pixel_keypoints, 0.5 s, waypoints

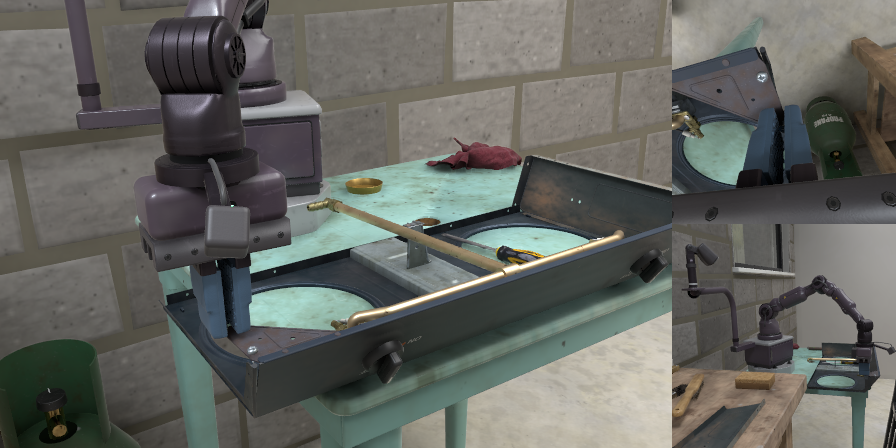R -83 64 486, 4 95 32, -90 18 -41, 6. Camera 307, -4 -95 -32

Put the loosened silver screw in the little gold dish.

R368389499389618510382638490
